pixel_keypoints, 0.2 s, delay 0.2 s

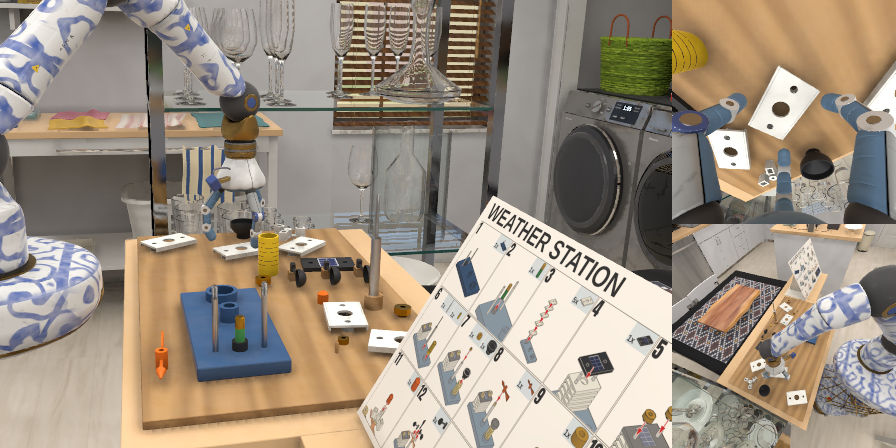R -181 18 1431, -2 97 26, -57 -23 79, 93, tips 0 -55 147, 47 27 147, -47 27 147. Base. Camera 1336, 3 -96 -27

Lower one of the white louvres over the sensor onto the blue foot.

R403428502419531500391509503t500500500i500500500m500500500 B500500500
